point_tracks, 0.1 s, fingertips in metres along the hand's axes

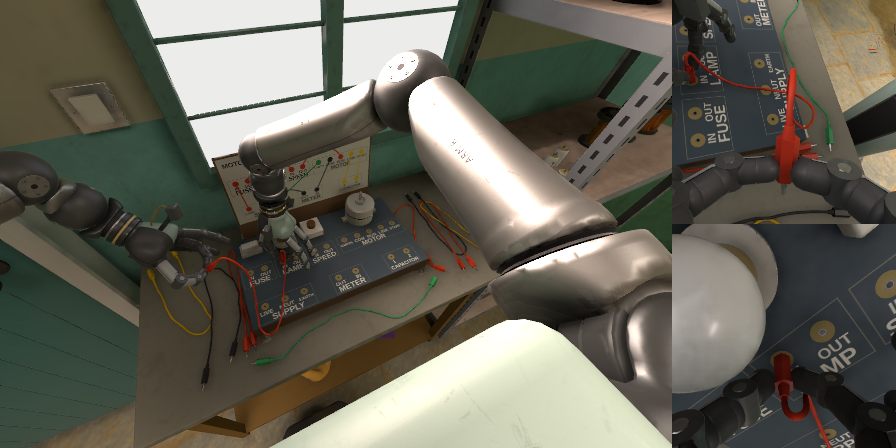R -145 83 710, 0 78 63, 98 13 -16, 7, tips 0 -14 144, 23 77 145, 0 11 146, -23 77 145. L -260 95 542, 70 53 47, 10 58 -81, 5, tips 0 13 129, 23 -77 145, 0 -10 131, -23 -78 145. Base. Head -24 49. Camera 662, 0 -65 -76
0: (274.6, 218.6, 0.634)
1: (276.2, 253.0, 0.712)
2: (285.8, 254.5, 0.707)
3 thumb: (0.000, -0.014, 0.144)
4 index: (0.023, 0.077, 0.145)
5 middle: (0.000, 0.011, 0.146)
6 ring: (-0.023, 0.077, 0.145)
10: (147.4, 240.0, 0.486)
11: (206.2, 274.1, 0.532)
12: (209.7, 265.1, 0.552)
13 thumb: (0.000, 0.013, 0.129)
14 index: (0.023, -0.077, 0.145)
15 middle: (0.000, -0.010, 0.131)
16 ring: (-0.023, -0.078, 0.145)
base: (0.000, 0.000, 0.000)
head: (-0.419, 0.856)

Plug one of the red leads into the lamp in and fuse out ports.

0: (275.0, 219.2, 0.636)
1: (276.7, 253.5, 0.713)
2: (286.1, 255.0, 0.709)
3 thumb: (0.000, -0.015, 0.144)
4 index: (0.023, 0.078, 0.145)
5 middle: (0.000, 0.010, 0.146)
6 ring: (-0.023, 0.078, 0.145)
10: (147.2, 239.7, 0.485)
11: (206.5, 272.9, 0.534)
12: (209.3, 265.9, 0.550)
13 thumb: (0.000, -0.003, 0.119)
15 middle: (0.000, 0.016, 0.109)
